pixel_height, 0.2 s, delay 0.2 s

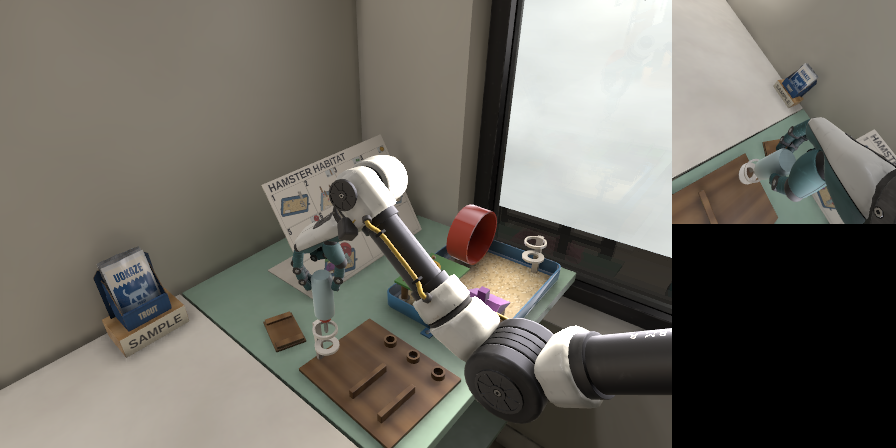R -61 478 630, 0 100 0, -95 0 31, 31, tips 15 22 124, 24 68 126, 6 68 125, -10 41 57, -21 41 52. Base. Camera 689, -4 50 87, 100 7 0

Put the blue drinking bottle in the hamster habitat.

R358248252500509500485t501510498i499494499m500495498r499501499l500501499 B500500500
